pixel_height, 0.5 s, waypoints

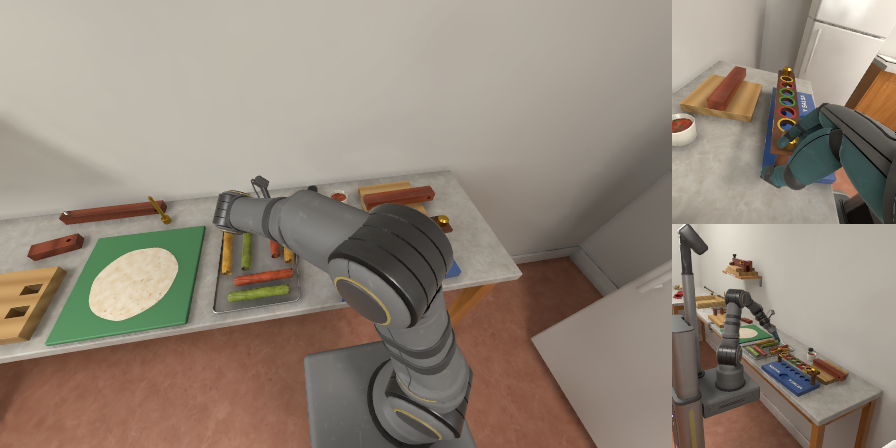R -52 488 401, 7 85 52, 99 0 -13, 17, tips 13 18 105, 13 60 105, 5 37 62. Base. Head -10 50. Camera 630, 0 77 64, 100 0 0

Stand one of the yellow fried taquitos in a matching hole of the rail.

R286249054515466500501t500500500i500500500m501500500 B500500500 E500500
